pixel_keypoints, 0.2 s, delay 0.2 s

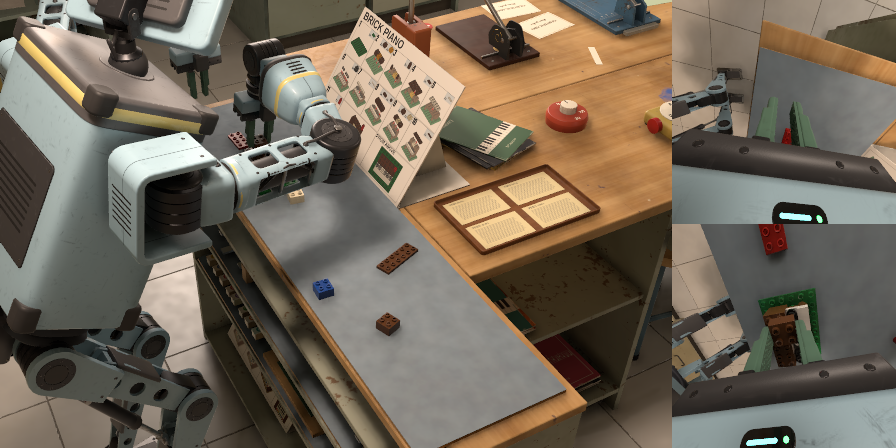R -172 -190 1984, -11 75 65, 87 -24 43, 30. L -328 -318 2136, 0 78 63, 87 -31 38, 18. Base. Camera 1993, 0 -78 -63

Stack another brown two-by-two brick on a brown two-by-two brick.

R423305500417374503425372496 L358234500371298500356304500
